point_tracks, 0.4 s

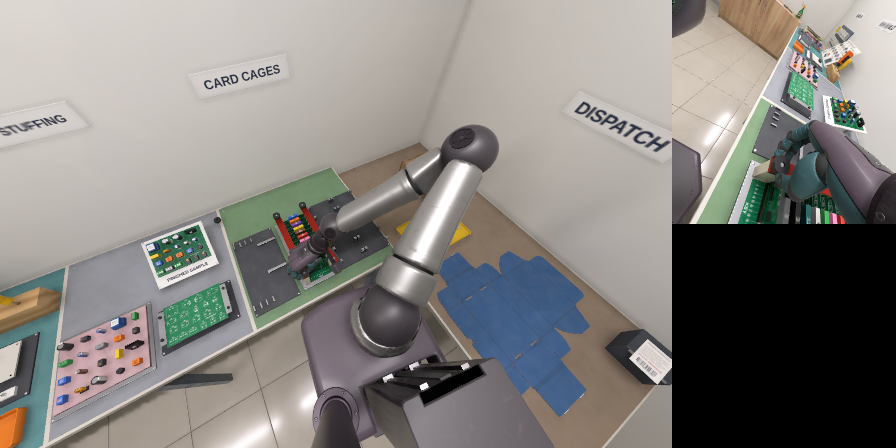R -107 165 759, 0 55 83, -94 28 -19, 18, tips 9 29 124, 25 62 126, 6 64 125, -10 43 56, -22 42 51. Base. Camera 823, 0 -55 -84
0: (298.5, 256.6, 0.659)
1: (308.9, 270.0, 0.762)
2: (297.9, 273.7, 0.755)
3: (0.009, 0.029, 0.124)
4: (0.025, 0.062, 0.126)
5: (0.006, 0.064, 0.125)
6: (-0.010, 0.043, 0.056)
7: (-0.022, 0.042, 0.051)
base: (0.000, 0.000, 0.000)

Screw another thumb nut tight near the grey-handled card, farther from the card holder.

0: (298.5, 256.6, 0.659)
1: (306.9, 271.6, 0.759)
2: (299.9, 271.9, 0.759)
3: (0.028, 0.065, 0.107)
4: (0.020, 0.042, 0.117)
5: (0.005, 0.047, 0.118)
6: (-0.010, 0.044, 0.055)
7: (-0.021, 0.042, 0.051)
